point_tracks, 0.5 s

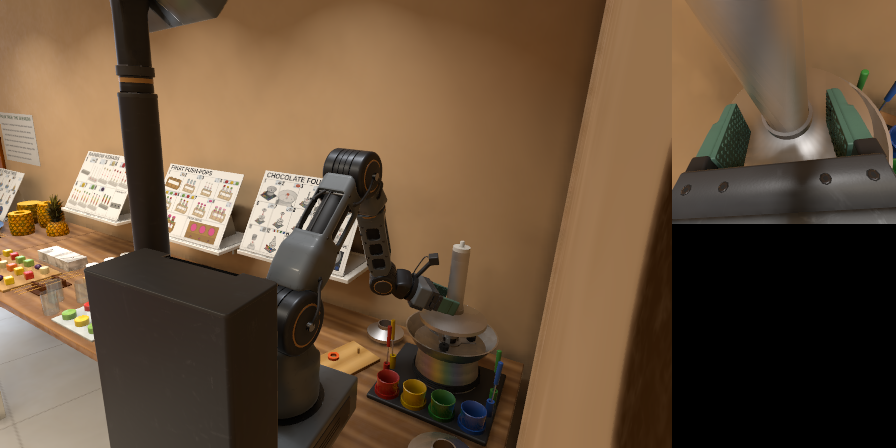R 295 203 1080, 92 35 16, 6 28 -96, 72. Base. Camera 727, 4 -96 -28
0: (405.7, 284.8, 1.061)
1: (440.8, 291.6, 1.125)
2: (452.0, 307.7, 1.036)
base: (0.000, 0.000, 0.000)

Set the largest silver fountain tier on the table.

0: (412.9, 287.4, 1.065)
1: (447.4, 294.1, 1.129)
2: (459.2, 310.4, 1.040)
